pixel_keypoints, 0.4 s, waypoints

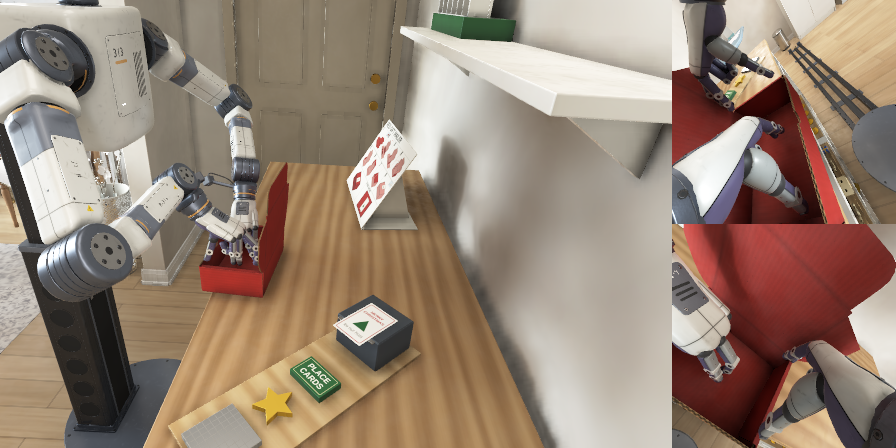R -252 81 1033, -4 88 47, 100 4 1, 96, tips 15 -12 123, 23 103 125, 6 106 125, -10 40 66, -21 39 60. L -270 71 1191, -5 88 46, -8 -47 88, 96, tips 15 12 123, 23 -106 124, 7 -106 125, -10 -40 66, -21 -39 60. Camera 1485, 6 -88 -46

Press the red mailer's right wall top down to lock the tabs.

R393491507373555507419558505t500500500i501504498m500500500r500500500l500500500 L402478505403521501404550510t500500500i500500500m500500500r500500500l500500499
